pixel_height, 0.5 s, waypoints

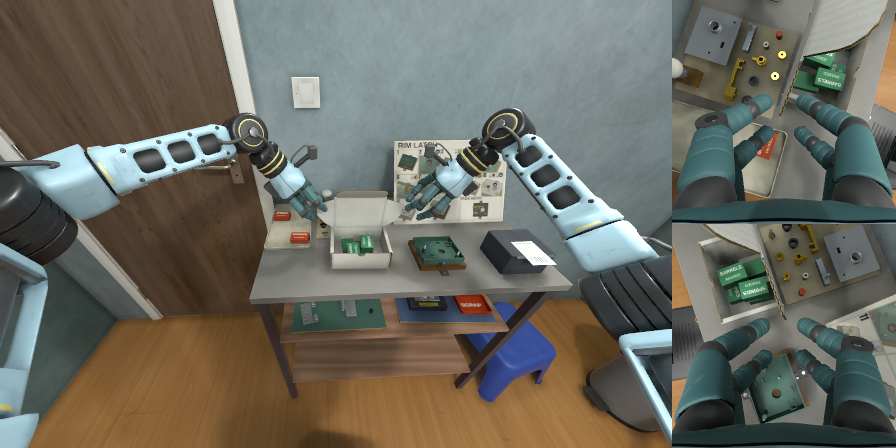R 196 299 462, -54 83 16, 29 0 96, 25, tips 19 -21 131, 19 20 131, -19 20 131, -19 -20 131. L -52 303 463, 52 83 17, 32 0 -95, 21, tips 19 19 131, 19 -19 131, -19 -19 131, -19 19 131. Base. Camera 428, 0 61 79, 100 0 0

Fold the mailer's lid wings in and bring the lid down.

R402206124500500500498t500501500i500499500m500499500r500501500 L316207124500500500501t500500500i500500500m500499500r500500500 B500500500
